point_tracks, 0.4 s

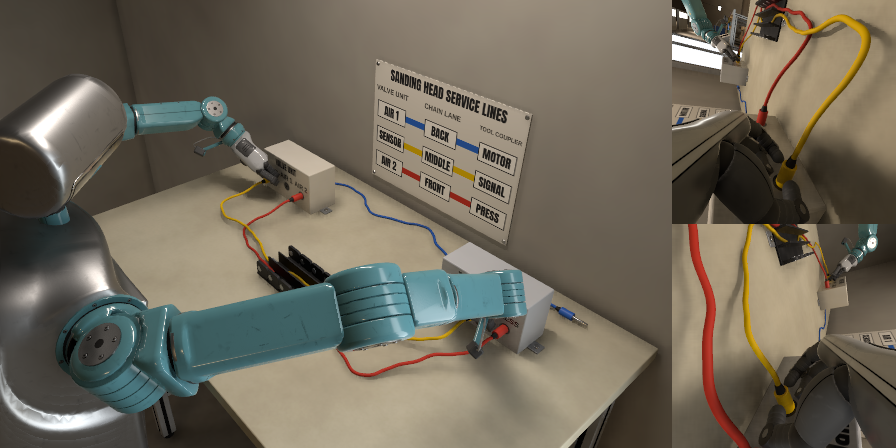R 253 171 1070, 42 52 74, -62 -43 66, 15, tips 17 26 106, 17 68 108, 6 43 73. L -167 -112 1492, 42 51 75, -63 -43 64, 14, tips 17 -26 107, 17 -68 108, 6 -43 73. Base. Camera 774, 0 -83 -56
0: (454.4, 287.1, 0.981)
1: (479.4, 320.7, 1.059)
2: (464.8, 310.5, 1.082)
3: (0.017, 0.026, 0.106)
4: (0.017, 0.068, 0.108)
5: (0.006, 0.043, 0.073)
10: (245.0, 151.1, 1.401)
11: (266.1, 176.8, 1.503)
12: (273.7, 181.9, 1.480)
13: (0.017, -0.026, 0.107)
14: (0.017, -0.068, 0.108)
15: (0.006, -0.043, 0.073)
base: (0.000, 0.000, 0.000)

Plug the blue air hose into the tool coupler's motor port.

0: (444.5, 279.7, 0.953)
1: (476.5, 313.8, 1.026)
2: (462.8, 302.7, 1.050)
3: (0.017, 0.026, 0.107)
5: (0.006, 0.044, 0.074)
10: (236.7, 140.8, 1.374)
11: (258.1, 167.3, 1.477)
12: (266.0, 172.2, 1.455)
15: (0.006, -0.043, 0.075)
